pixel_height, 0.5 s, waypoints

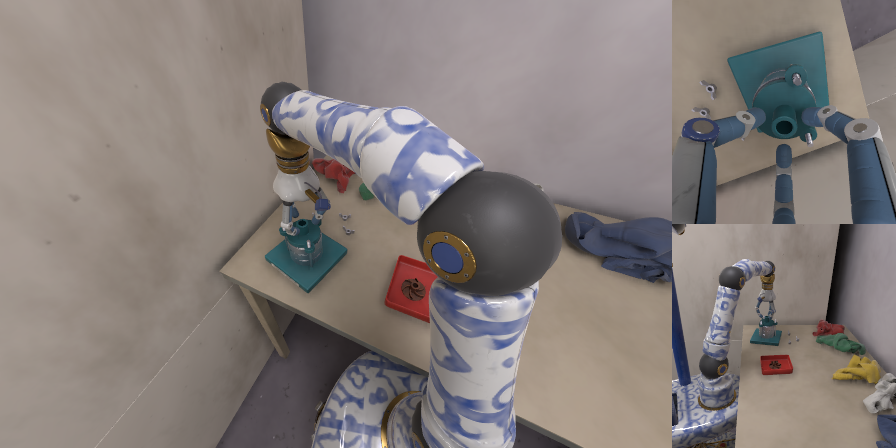R -79 409 392, 0 100 1, -99 0 -12, 43, tips 0 -30 146, 26 14 146, -26 15 146. Base. Camera 554, 0 73 68, 100 0 0

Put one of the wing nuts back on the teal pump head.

R302192197500476499501t500499500i500500500m499500499
